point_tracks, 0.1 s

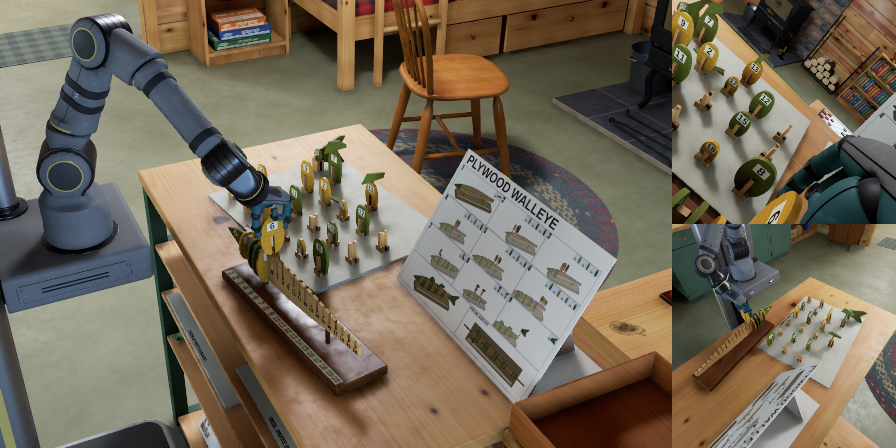R -118 7 1659, -7 78 62, 83 -30 47, 30, tips 13 9 105, 12 66 105, 5 38 53. Base. Camera 1059, 0 -85 -53
0: (273.4, 174.6, 1.585)
1: (260.2, 230.8, 1.648)
2: (283.4, 222.7, 1.671)
3: (0.013, 0.009, 0.105)
4: (0.012, 0.066, 0.105)
5: (0.005, 0.038, 0.053)
base: (0.000, 0.000, 0.000)

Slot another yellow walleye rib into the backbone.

0: (273.3, 178.1, 1.588)
1: (263.7, 232.9, 1.655)
2: (279.7, 227.2, 1.671)
3: (0.014, 0.029, 0.102)
4: (0.015, 0.046, 0.101)
